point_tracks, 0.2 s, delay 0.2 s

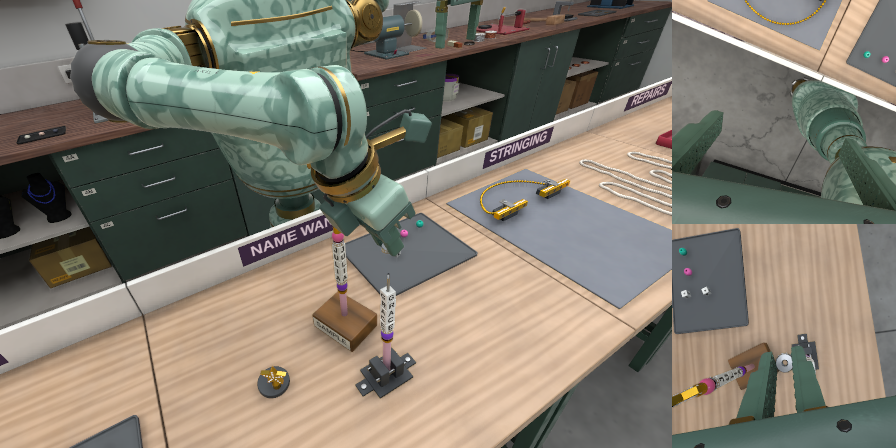R 67 21 471, 41 57 72, 57 46 -68, 16. L 288 -445 868, 7 81 59, -77 41 -48, 110. Base. Camera 564, -7 -81 -59
0: (351.9, 179.1, 0.385)
1: (377.4, 232.8, 0.483)
2: (395.8, 246.3, 0.459)
10: (462.0, -23.2, 0.798)
11: (438.0, 42.0, 0.837)
12: (471.4, 32.8, 0.899)
base: (0.000, 0.000, 0.000)

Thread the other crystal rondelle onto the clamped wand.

0: (337.2, 200.5, 0.364)
1: (370.4, 254.2, 0.459)
2: (385.6, 268.7, 0.436)
10: (462.0, -23.1, 0.798)
11: (437.9, 42.0, 0.837)
12: (471.4, 32.8, 0.899)
